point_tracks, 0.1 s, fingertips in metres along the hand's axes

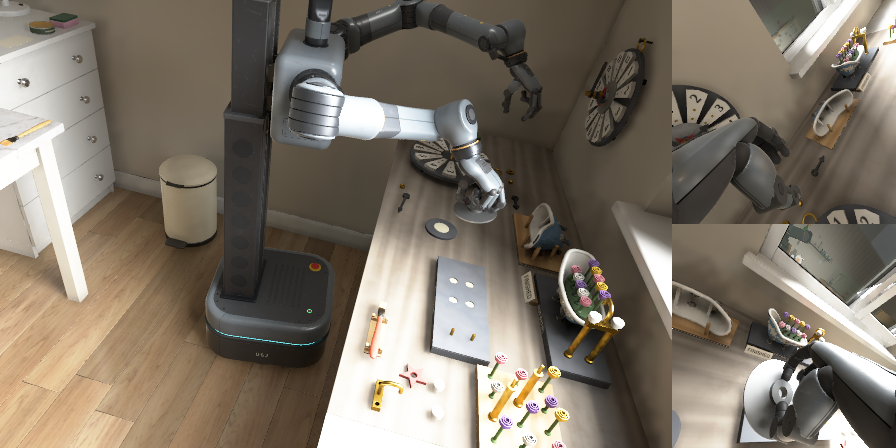R 327 -35 1106, -15 79 59, 79 45 -41, 16, tips 17 24 108, 26 67 109, 6 45 63, -14 43 57. L 535 -332 1396, -14 79 60, -78 -46 43, 41, tips 17 -18 124, 26 -76 124, 6 -75 125, -13 -40 66. Base. Camera 1530, 15 -79 -60
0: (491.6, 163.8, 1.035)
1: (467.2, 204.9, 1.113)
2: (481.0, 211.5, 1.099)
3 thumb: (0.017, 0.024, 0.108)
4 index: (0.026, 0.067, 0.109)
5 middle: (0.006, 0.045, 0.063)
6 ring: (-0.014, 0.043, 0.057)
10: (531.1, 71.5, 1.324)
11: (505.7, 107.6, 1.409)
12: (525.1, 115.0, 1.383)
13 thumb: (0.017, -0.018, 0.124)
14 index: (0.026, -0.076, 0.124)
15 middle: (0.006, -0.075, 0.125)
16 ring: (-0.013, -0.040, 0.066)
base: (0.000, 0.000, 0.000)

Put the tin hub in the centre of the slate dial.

0: (489.4, 153.6, 1.082)
1: (468.6, 194.8, 1.157)
2: (476.4, 198.2, 1.150)
3 thumb: (0.018, 0.028, 0.106)
4 index: (0.026, 0.062, 0.107)
6 ring: (-0.013, 0.043, 0.057)
10: (531.1, 71.7, 1.324)
11: (505.8, 107.8, 1.409)
12: (525.2, 115.1, 1.383)
13 thumb: (0.017, -0.017, 0.124)
14 index: (0.026, -0.075, 0.124)
